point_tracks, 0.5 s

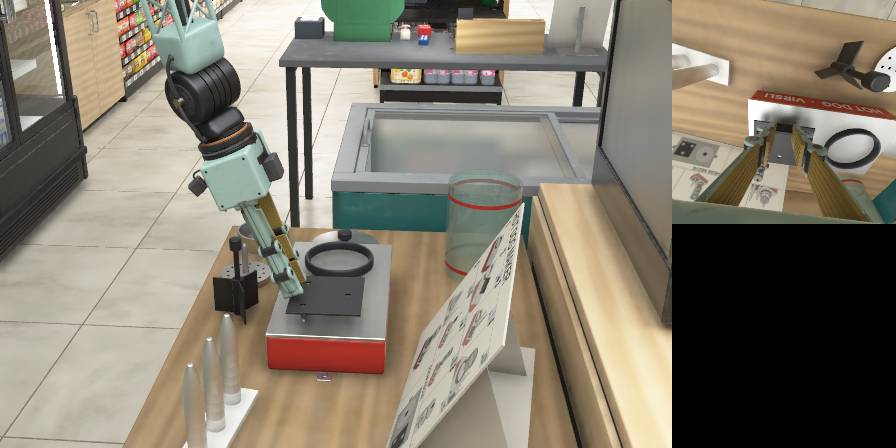R -75 87 1369, 37 86 35, 9 -41 91, 31. Camera 774, -1 -91 -41
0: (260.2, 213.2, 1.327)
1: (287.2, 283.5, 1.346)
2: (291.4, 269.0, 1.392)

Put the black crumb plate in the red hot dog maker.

0: (260.3, 228.0, 1.338)
1: (288.5, 292.9, 1.371)
2: (290.2, 287.1, 1.389)
